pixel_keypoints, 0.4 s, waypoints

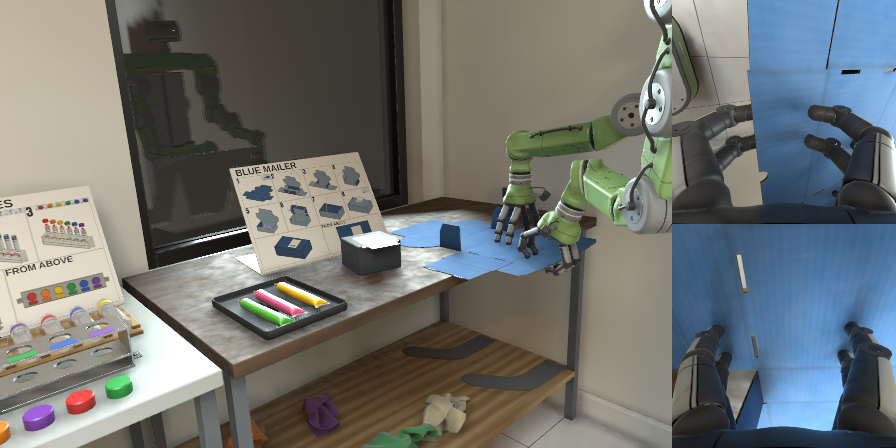R 531 29 1460, 6 97 25, -78 20 -59, 126, tips 19 -74 146, 18 75 146, -18 75 146, -18 -75 146. L 512 101 1260, -21 82 54, -59 -54 60, 46, tips 19 31 130, 18 -31 130, -18 -31 130, -18 31 131. Base. Camera 426, -7 -97 -24

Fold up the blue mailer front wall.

R683464500696517498668532501t500501500i500497501m500499501r500501500 L708475518684532509709549500t500500500i500500500m500500500r500500500 B501499500
